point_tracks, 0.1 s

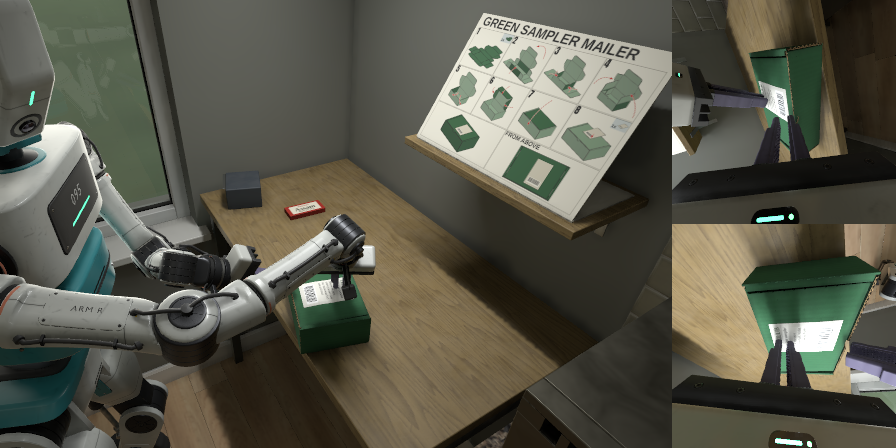R 10 133 1021, -1 43 90, -100 -2 -1, 9. L -105 134 998, 72 21 66, -55 76 35, 14. Base. Camera 775, 2 -83 -56
0: (340.8, 262.7, 0.913)
1: (345.9, 281.3, 1.021)
2: (333.0, 281.1, 1.021)
10: (241.4, 276.5, 0.918)
11: (283.8, 288.9, 1.004)
12: (291.6, 277.9, 0.992)
base: (0.000, 0.000, 0.000)

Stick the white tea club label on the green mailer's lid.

0: (334.5, 260.5, 0.906)
1: (340.3, 279.8, 1.014)
2: (327.2, 279.5, 1.014)
10: (241.5, 254.2, 0.960)
11: (282.7, 272.5, 1.039)
12: (290.6, 261.8, 1.027)
